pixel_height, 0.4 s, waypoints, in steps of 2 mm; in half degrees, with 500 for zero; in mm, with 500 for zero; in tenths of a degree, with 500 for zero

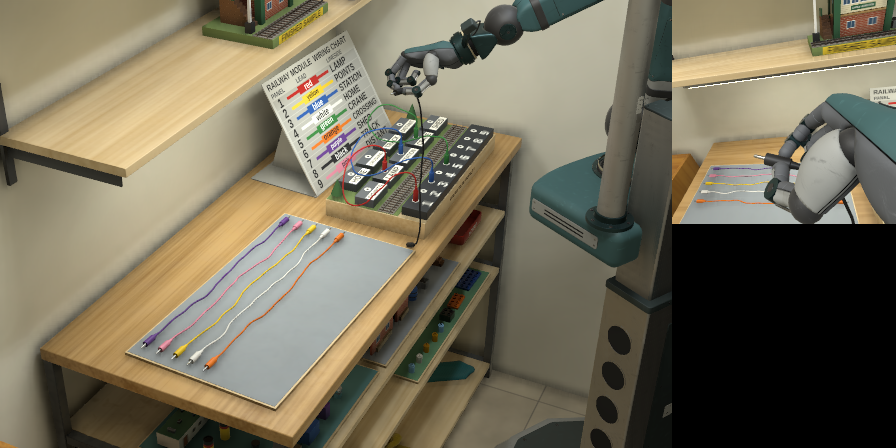R 121 834 1838, -52 64 -56, -73 1 68, 1, tips 17 35 106, 18 56 108, 6 45 63. Base. Camera 2102, 0 52 85, 100 0 0

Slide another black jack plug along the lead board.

R382071648500501500499t501503499i501496498m500500501 B500500500
